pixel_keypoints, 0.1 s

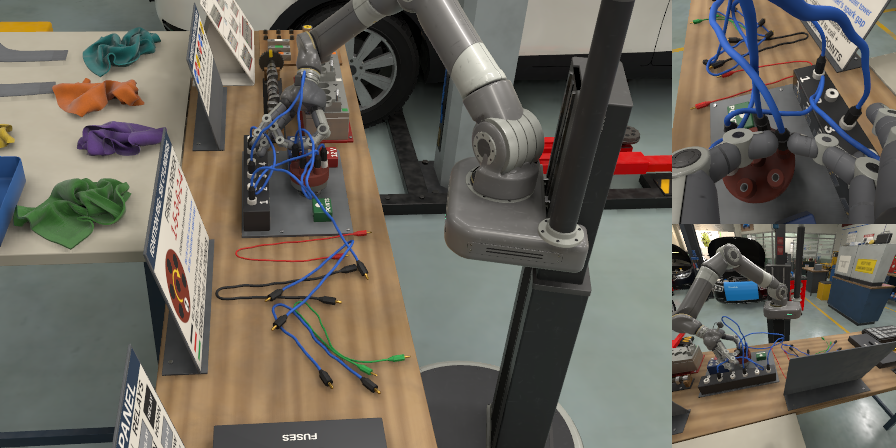R -100 -187 1990, -16 94 -29, -97 -10 20, 8, tips 0 -18 159, 30 94 177, 0 13 161, -30 93 177. Base. Camera 1171, 3 -80 -60

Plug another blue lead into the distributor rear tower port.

R466322502462388502455387501t500509496i500500500m500486492r500500500 B500500500
